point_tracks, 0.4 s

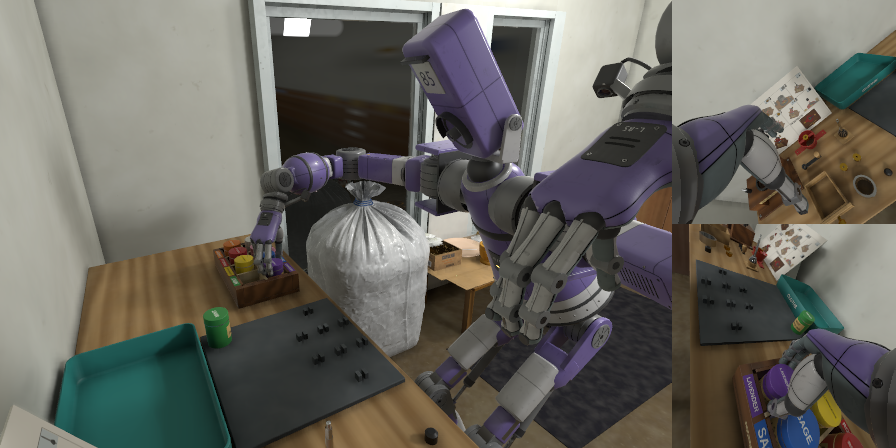R -164 106 1003, 5 93 35, -29 35 -89, 55, tips 15 12 124, 24 82 126, 6 81 125, -11 42 61. L 181 56 311, 3 93 36, 93 -16 34, 96, tips 15 12 123, 21 -106 124, 4 -106 125, -13 -107 122. Base. Camera 528, -3 -93 -36
0: (266.7, 220.3, 0.961)
1: (278.1, 257.3, 1.036)
2: (265.5, 270.1, 0.970)
3: (0.015, 0.012, 0.124)
4: (0.024, 0.082, 0.126)
5: (0.006, 0.081, 0.125)
6: (-0.011, 0.042, 0.061)
10: (589.0, 142.6, 0.268)
11: (607.7, 277.3, 0.331)
12: (502.4, 308.9, 0.292)
13: (0.015, 0.012, 0.123)
14: (0.021, -0.106, 0.124)
15: (0.004, -0.106, 0.125)
16: (-0.013, -0.107, 0.122)
base: (0.000, 0.000, 0.000)

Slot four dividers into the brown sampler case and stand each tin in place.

0: (261.0, 209.6, 0.931)
1: (273.8, 247.7, 1.011)
2: (259.1, 261.9, 0.935)
3: (0.015, 0.007, 0.124)
4: (0.024, 0.086, 0.126)
5: (0.006, 0.086, 0.125)
6: (-0.010, 0.041, 0.065)
